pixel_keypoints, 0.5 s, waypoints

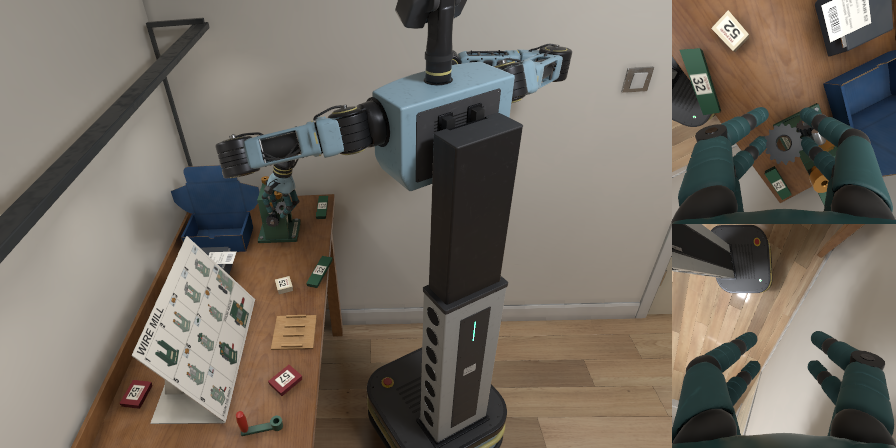R 363 -315 1649, 8 80 59, -44 -50 75, 55, tips 18 -35 131, 19 36 131, -19 35 131, -19 -36 131. L -184 -48 1614, -14 81 57, -88 -36 29, 32, tips 19 24 131, 19 -24 131, -19 -26 131, -19 26 131. Base. Camera 1897, -8 -80 -59

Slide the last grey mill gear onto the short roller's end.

R609305500615364498600350502t500500500i500501500m500500500r500500500 L420458486427483508440482512t500500500i500500500m500537483r500464484 B500500500
